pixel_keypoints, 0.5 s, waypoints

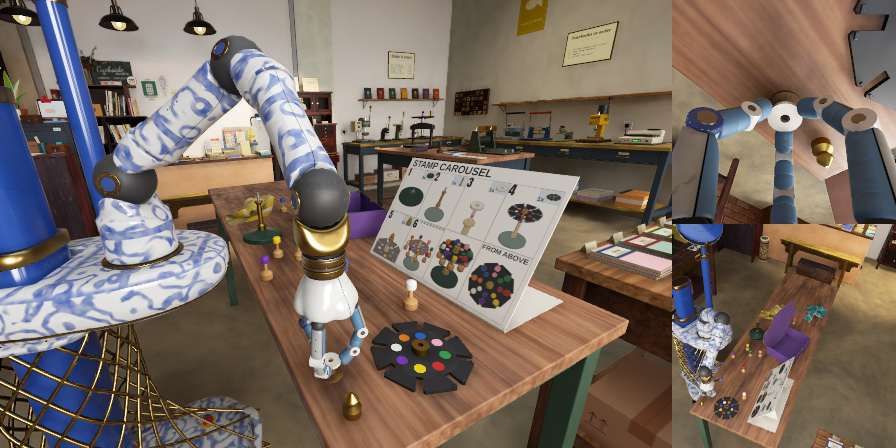R -10 205 469, 4 95 32, 70 20 -68, 25, tips 0 -21 146, 19 11 146, -17 10 146. Base. Camera 1191, -4 -95 -32

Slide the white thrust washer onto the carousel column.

R467486803466567765476574798t500507497i490494496m511495495 B500500500
